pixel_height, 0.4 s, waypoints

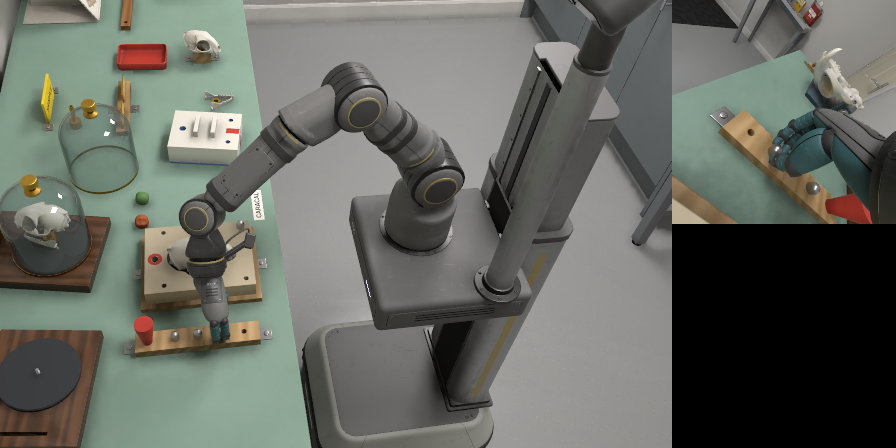R -123 1048 654, 0 100 0, 17 0 -99, 7, tips 13 29 104, 20 51 105, 5 46 104. Base. Camera 1079, 6 75 66, 100 -8 0

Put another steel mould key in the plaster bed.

R218317067499500500493t501510497i499491498m500495498 B500500500
